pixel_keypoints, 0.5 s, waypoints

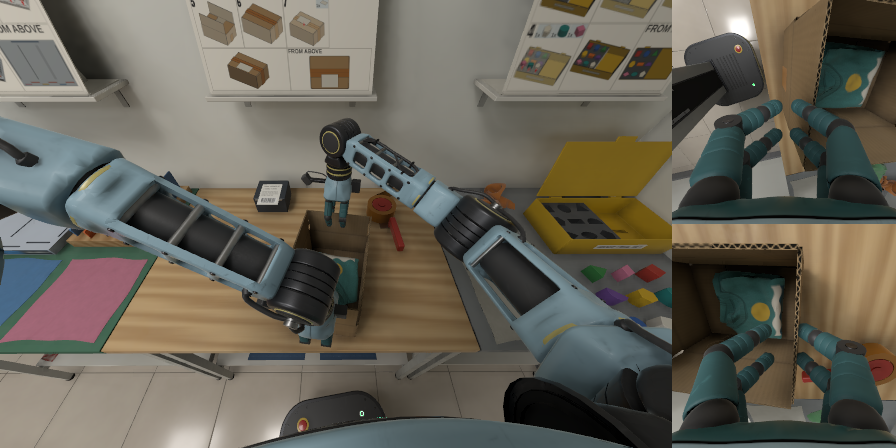R 3 -17 620, -3 74 67, 14 -66 74, 25, tips 18 -20 131, 19 21 132, -19 21 131, -19 -19 131. L -29 188 443, 3 53 85, 13 -84 52, 8, tips 18 15 133, 19 -9 131, -19 -9 131, -19 15 133. Base. Head -9 49. Camera 644, 0 -66 -75

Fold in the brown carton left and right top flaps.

R502431507500491518500484491t500499500i500483491m500485493r500498500 L477628498485633502482662494t500507501i500500500m500500500r500509502 B500500500 E502500
